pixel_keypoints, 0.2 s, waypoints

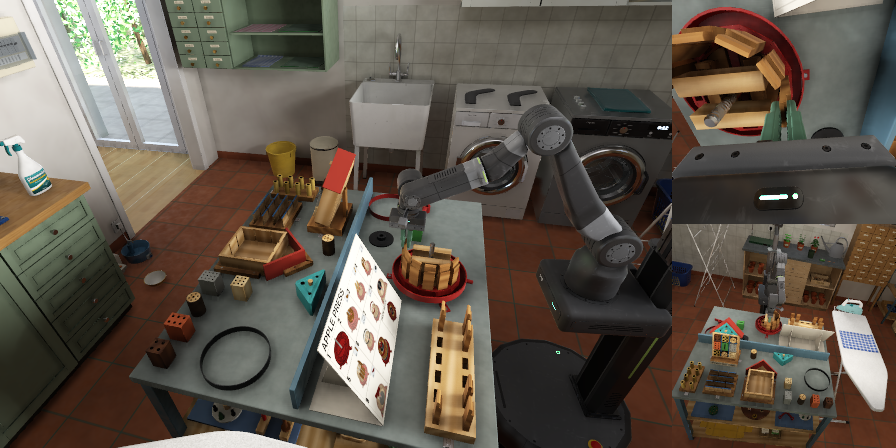R 231 63 1281, 5 81 59, -97 -12 23, 7. Base. Camera 979, -4 -81 -59

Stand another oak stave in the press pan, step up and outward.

R571484503570530503565528502
